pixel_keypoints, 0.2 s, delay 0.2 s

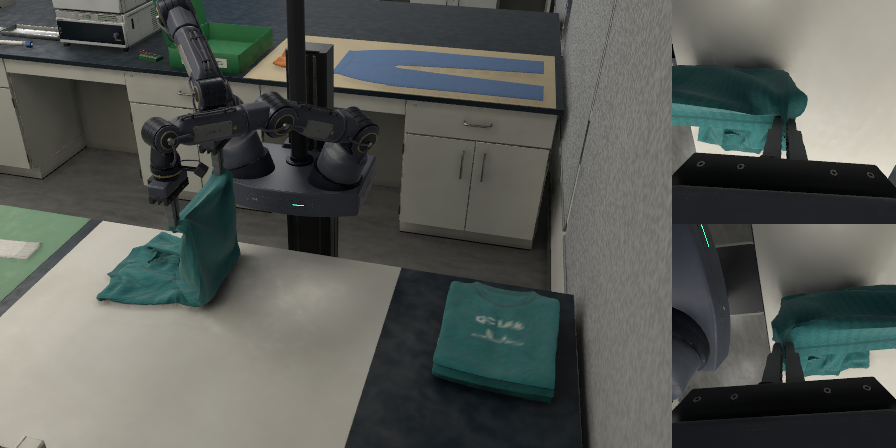R -320 -148 1838, -1 84 54, -26 52 -81, 4. L -390 -9 1618, 0 85 53, -26 51 -82, 5. Base. Camera 1128, 0 -85 -53

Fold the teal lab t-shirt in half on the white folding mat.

R384359499388417497386421501 L338429499342498501344492497 B500500500
